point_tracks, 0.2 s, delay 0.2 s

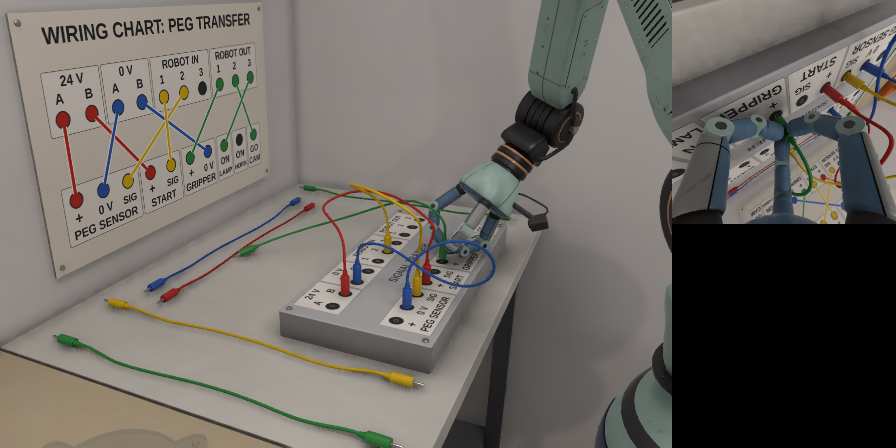R 165 38 947, -61 79 11, -72 -48 -50, 8, tips 0 -9 129, 12 6 131, -12 5 131. Base. Camera 436, -1 -93 -36
0: (492.2, 185.4, 0.933)
1: (448.3, 251.8, 0.953)
2: (436.7, 243.4, 0.940)
3: (0.000, -0.009, 0.129)
4: (0.012, 0.006, 0.131)
5: (-0.012, 0.005, 0.131)
base: (0.000, 0.000, 0.000)

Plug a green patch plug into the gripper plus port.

0: (475.3, 176.5, 0.920)
1: (449.7, 250.9, 0.953)
2: (432.3, 245.3, 0.937)
3: (0.000, -0.014, 0.133)
4: (0.013, 0.008, 0.132)
5: (-0.013, 0.008, 0.132)
